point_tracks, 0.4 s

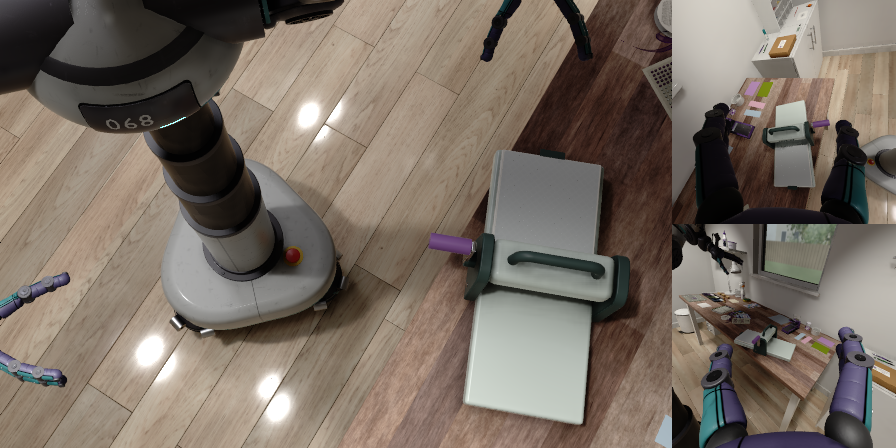R -261 97 687, 99 -9 9, 13 86 -49, 83, tips 0 -50 96, 8 49 97, -8 49 97. L 203 -176 749, 3 97 25, -88 -9 47, 83, tips 0 50 96, 8 -49 97, -8 -49 97. Camera 1153, -1 -27 -96
0: (-78.9, 340.8, 0.676)
1: (58.4, 277.3, 0.712)
2: (51.7, 380.2, 0.661)
3: (0.000, -0.050, 0.096)
4: (0.008, 0.049, 0.097)
5: (-0.008, 0.049, 0.097)
10: (538.7, -75.7, 0.719)
11: (484.8, 51.2, 0.773)
12: (586.9, 49.3, 0.725)
13: (0.000, 0.050, 0.096)
14: (0.008, -0.049, 0.097)
15: (-0.008, -0.049, 0.097)

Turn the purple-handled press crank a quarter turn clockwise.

0: (-73.7, 342.1, 0.684)
1: (61.7, 279.3, 0.721)
2: (55.4, 381.1, 0.670)
10: (536.2, -69.2, 0.728)
11: (483.2, 55.8, 0.782)
12: (583.9, 54.3, 0.733)
